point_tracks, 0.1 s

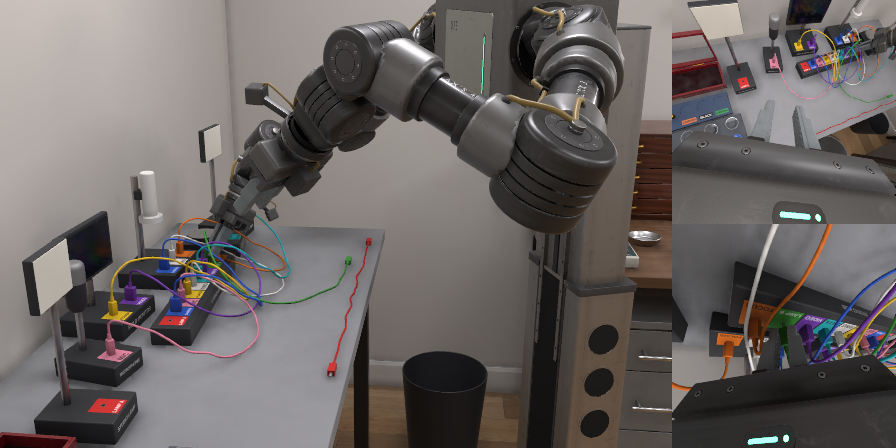R -272 60 1652, -46 89 -5, 55 25 -80, 12. L -113 -30 1021, -54 55 64, 62 -25 74, 27. Base. Camera 625, -2 -95 -31
0: (236.9, 201.8, 1.658)
1: (208.2, 248.2, 1.665)
2: (214.3, 252.2, 1.640)
10: (296.9, 146.6, 0.944)
11: (263.6, 196.8, 1.038)
12: (239.4, 204.7, 1.003)
base: (0.000, 0.000, 0.000)

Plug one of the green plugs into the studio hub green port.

0: (236.5, 205.0, 1.660)
1: (209.0, 252.0, 1.662)
2: (212.9, 254.6, 1.646)
10: (296.6, 146.8, 0.944)
11: (263.3, 196.9, 1.038)
12: (239.1, 204.9, 1.003)
